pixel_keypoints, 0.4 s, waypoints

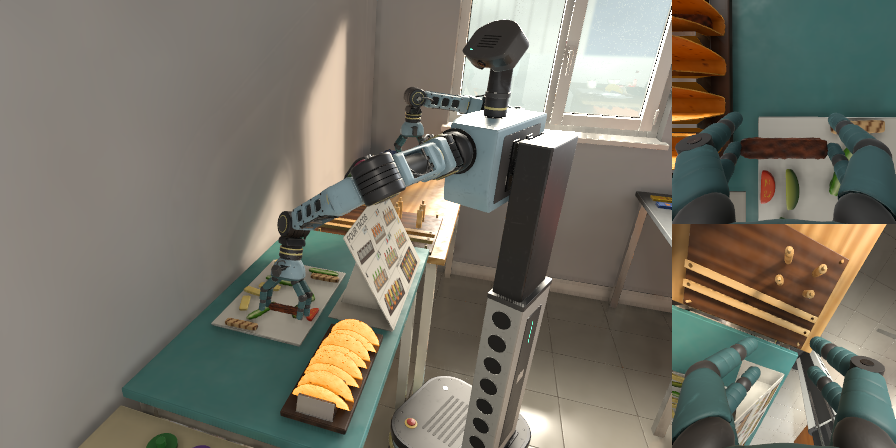R 283 -259 1725, -1 91 41, 100 -2 7, 53, tips 19 -35 131, 19 35 131, -19 35 131, -19 -35 131. L -134 219 1169, -13 99 10, -94 -15 30, 89, tips 19 54 132, 19 -51 132, -19 -56 132, -19 57 131. Base. Camera 1629, 1 -91 -42

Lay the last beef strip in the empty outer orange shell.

R575351500562398500584398500t500500500i500500500m500500500r500500500 L518567458494631462532644462t500500500i500500500m500504501r500495501 B500500500
